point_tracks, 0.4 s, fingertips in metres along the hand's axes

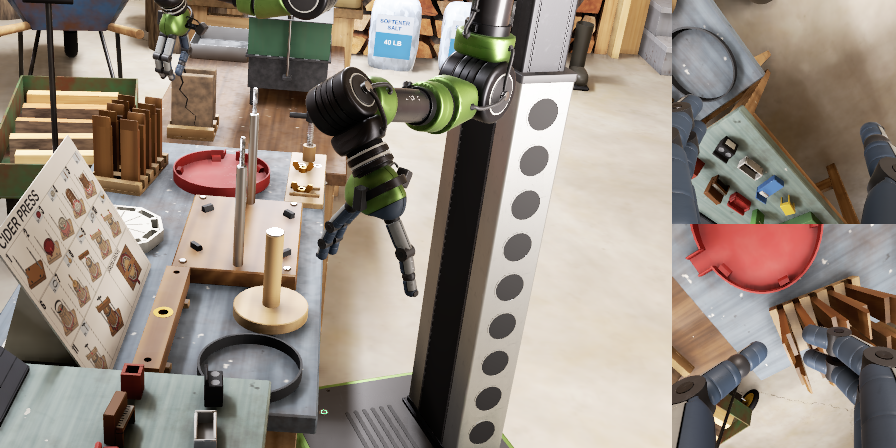R -376 -353 2124, -12 91 39, -40 31 -86, 29, tips 0 -23 144, 12 23 146, -12 23 146. L 45 59 1291, -8 89 45, 77 34 -54, 126, tips 0 75 145, 12 -74 147, -12 -74 147. Base. Camera 905, 8 -89 -44
0: (175.2, 18.5, 2.078)
1: (178.3, 68.6, 2.145)
2: (166.5, 72.2, 2.103)
3 thumb: (0.000, -0.023, 0.144)
4 index: (0.012, 0.023, 0.146)
5 middle: (-0.012, 0.023, 0.146)
10: (375.4, 187.8, 1.238)
11: (409.2, 284.8, 1.252)
12: (327.3, 246.8, 1.331)
13 thumb: (0.000, 0.075, 0.145)
14 index: (0.012, -0.074, 0.147)
15 middle: (-0.012, -0.074, 0.147)
base: (0.000, 0.000, 0.000)

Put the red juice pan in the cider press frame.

0: (190.7, 8.6, 2.094)
1: (188.0, 58.1, 2.158)
2: (192.2, 61.6, 2.136)
3 thumb: (0.000, -0.008, 0.140)
4 index: (0.012, 0.011, 0.143)
5 middle: (-0.012, 0.011, 0.143)
10: (375.4, 187.8, 1.238)
11: (409.1, 284.8, 1.252)
12: (327.2, 246.7, 1.331)
